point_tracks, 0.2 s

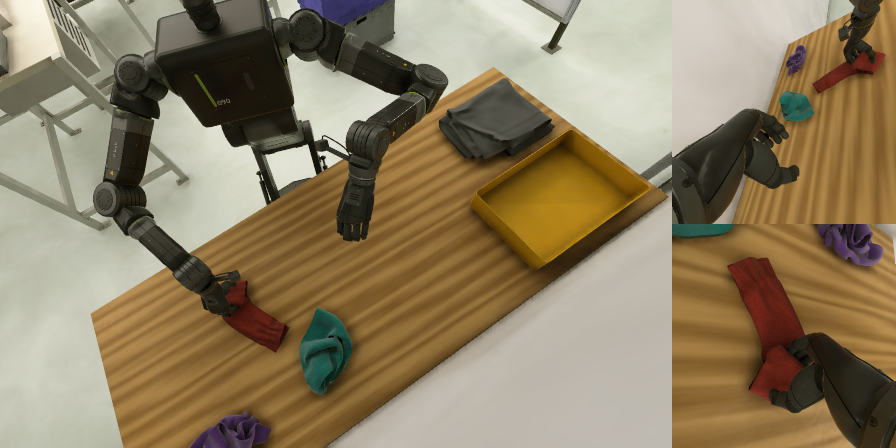R -324 223 1006, 11 -3 99, 7 100 2, 46, tips 15 17 124, 21 77 124, 4 79 124, -13 76 121, -28 78 109. L 40 -5 789, 14 40 91, 36 -87 33, 45, tips 15 -17 125, 21 -77 125, 4 -77 125, -13 -76 121, -27 -79 109. Base. Camera 1786, -14 -40 -91
0: (214.5, 303.8, 0.887)
1: (232.3, 282.7, 1.005)
2: (233.9, 303.3, 1.007)
3: (0.015, 0.017, 0.124)
4: (0.021, 0.077, 0.124)
5: (0.004, 0.079, 0.124)
6: (-0.013, 0.076, 0.121)
7: (-0.028, 0.078, 0.109)
10: (345.9, 198.4, 0.680)
11: (355.4, 210.0, 0.800)
12: (346.4, 232.6, 0.778)
13: (0.015, -0.017, 0.125)
14: (0.021, -0.077, 0.125)
15: (0.004, -0.077, 0.125)
16: (-0.013, -0.076, 0.121)
17: (-0.027, -0.079, 0.109)
base: (0.000, 0.000, 0.000)

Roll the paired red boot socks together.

0: (213.8, 301.0, 0.887)
1: (232.4, 283.5, 1.008)
2: (233.3, 305.2, 1.003)
3: (0.015, 0.016, 0.124)
4: (0.021, 0.080, 0.125)
5: (0.004, 0.081, 0.125)
7: (-0.027, 0.079, 0.109)
10: (345.9, 198.3, 0.680)
11: (355.3, 210.0, 0.800)
12: (346.4, 232.5, 0.778)
13: (0.015, -0.016, 0.124)
14: (0.021, -0.076, 0.125)
15: (0.005, -0.077, 0.125)
16: (-0.013, -0.077, 0.122)
17: (-0.028, -0.079, 0.110)
